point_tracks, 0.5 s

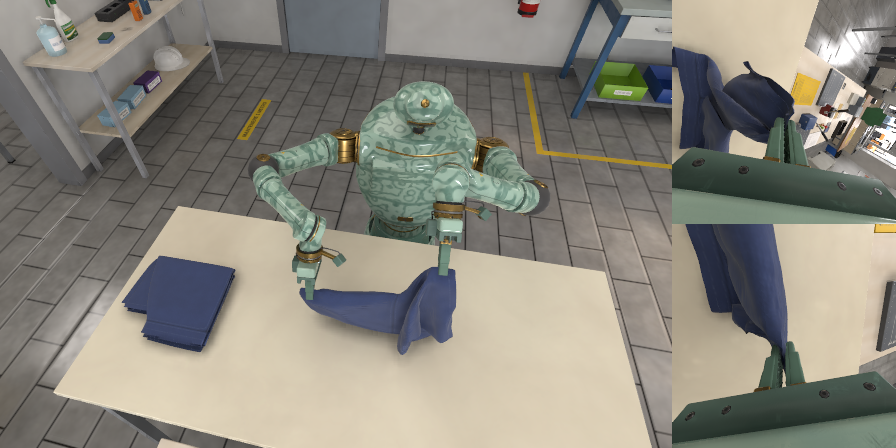R -71 193 1096, -2 88 48, -13 47 -87, 6. L 245 104 907, -6 99 13, -11 12 -99, 3. Base. Camera 1106, -3 -66 -75
0: (308.7, 256.3, 1.039)
1: (310.1, 289.7, 1.107)
2: (308.3, 295.6, 1.085)
10: (446.7, 216.4, 0.891)
11: (442.6, 269.5, 0.895)
12: (441.0, 267.1, 0.918)
base: (0.000, 0.000, 0.000)

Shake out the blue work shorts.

0: (306.2, 256.1, 1.039)
1: (307.6, 289.7, 1.107)
2: (306.0, 295.2, 1.086)
10: (443.8, 215.9, 0.891)
11: (439.5, 268.9, 0.897)
12: (438.1, 266.8, 0.917)
